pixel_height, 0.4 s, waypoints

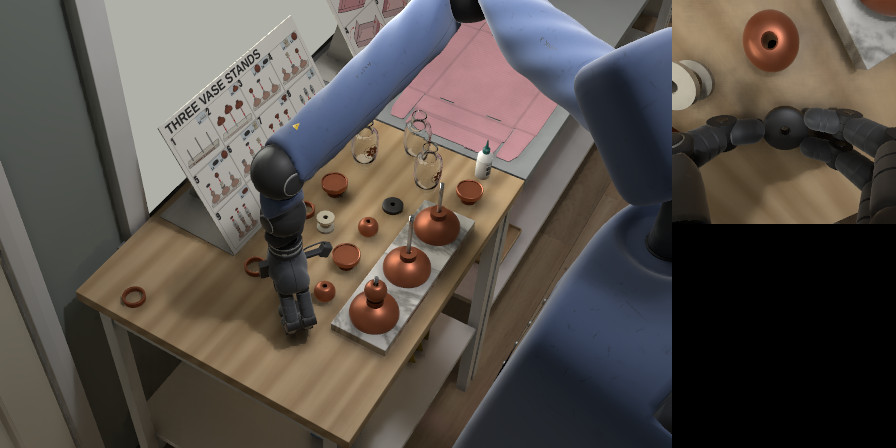R -77 1390 1036, 1 100 -1, 34 -1 -94, 34, tips 0 -30 158, 15 27 160, -15 27 160. Base. Camera 1399, 0 74 67, 100 -1 0

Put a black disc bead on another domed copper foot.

R304278089500500500485t500507497i500493498m500494498 B500500500
